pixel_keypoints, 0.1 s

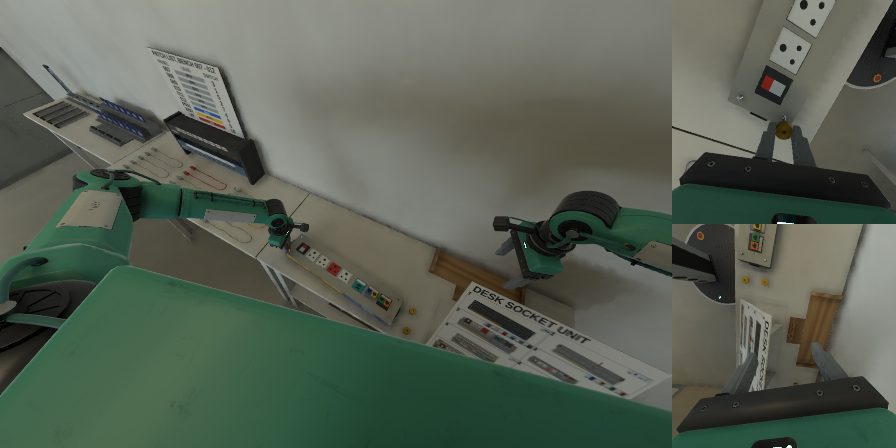R 418 108 551, 0 57 82, 20 -81 56, 79. L -195 85 886, 0 57 82, -30 78 -54, 23. Base. Head 14 55. Camera 856, 0 -57 -82

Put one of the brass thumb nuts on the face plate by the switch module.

R704527500 L445506505450534511452528497 B500500500
